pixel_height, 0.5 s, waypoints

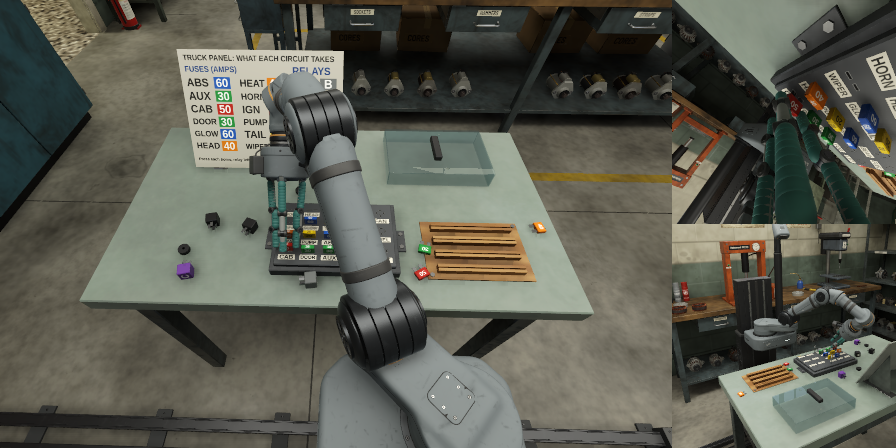R -110 574 373, -3 71 -70, 1 70 71, 34. Base. Head 2 54. Camera 647, 0 81 59, 100 0 0

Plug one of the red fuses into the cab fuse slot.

R284244062500500500491 B500500500 E499500
